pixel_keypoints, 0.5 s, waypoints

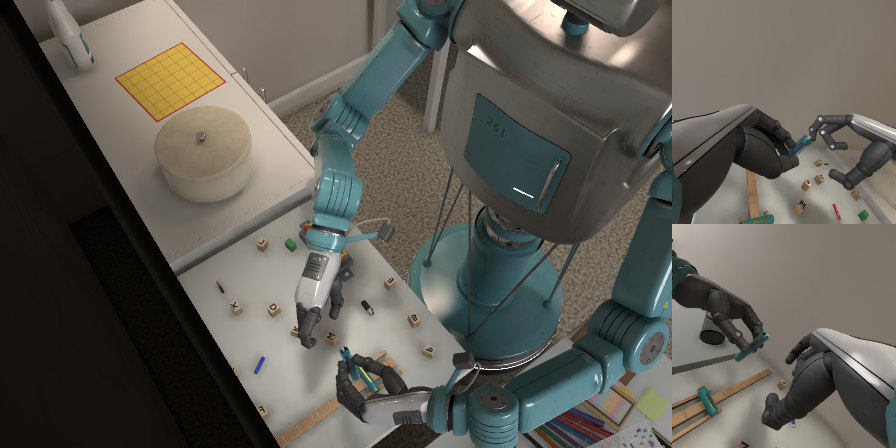R -21 172 938, 8 82 56, -49 53 -70, 34, tips 16 13 113, 15 80 114, 6 44 75. L 26 222 903, -54 -46 71, 81 -50 29, 8, tips 17 -36 124, 25 -59 125, 8 -59 125. Base. Camera 1020, -2 -55 -84

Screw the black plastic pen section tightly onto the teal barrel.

R502561548509622549498640572t502515493i501489494m500500500 L604806390564713414551722416t504472487i497515494m498514493
